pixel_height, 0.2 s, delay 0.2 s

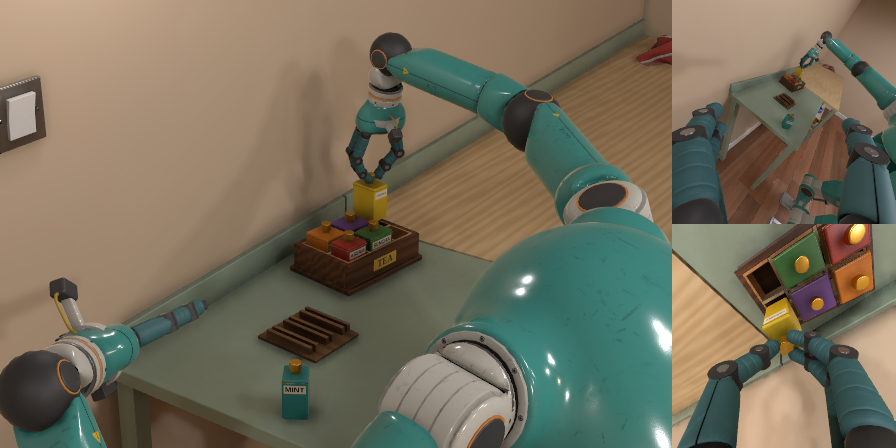R 73 758 1869, -10 98 17, -93 -3 -37, 7, tips 0 -13 146, 12 11 147, -12 12 147. L -214 618 1061, 19 27 94, 92 -38 -8, 126, tips 0 75 145, 12 -74 147, -12 -74 147. Base. Camera 918, 0 42 91, 100 -1 0

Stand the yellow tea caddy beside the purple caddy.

R372178145500500500493t500509496i500493497m500490496 L133327301 B500500500
